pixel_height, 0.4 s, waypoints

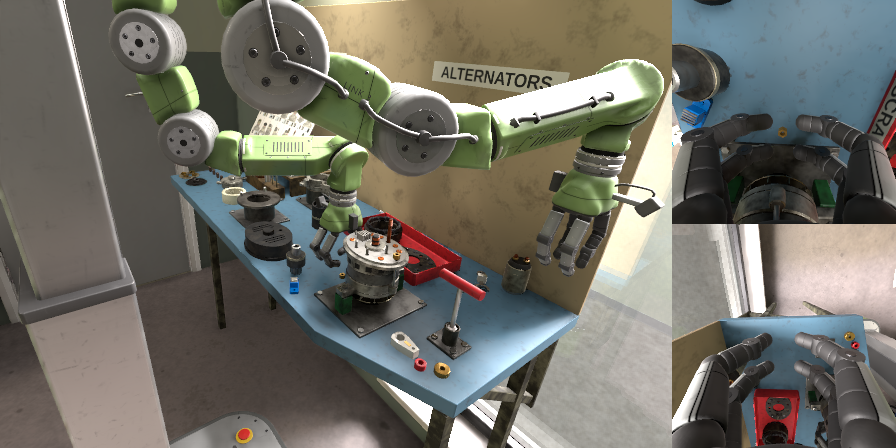R 383 306 536, 0 100 0, -82 0 -57, 24, tips 19 -20 146, 18 20 147, -18 20 146, -18 -20 147. L 26 466 769, -1 100 0, 80 1 60, 22, tips 18 19 131, 18 -19 131, -18 -19 131, -18 19 131. Base. Camera 500, 2 43 90, 100 -4 0

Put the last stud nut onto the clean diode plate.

R563257196500500500501t500500500i500500500m500500500r500500500 L337274000500499499500t500501500i500500500m500500500r500500500 B500500500
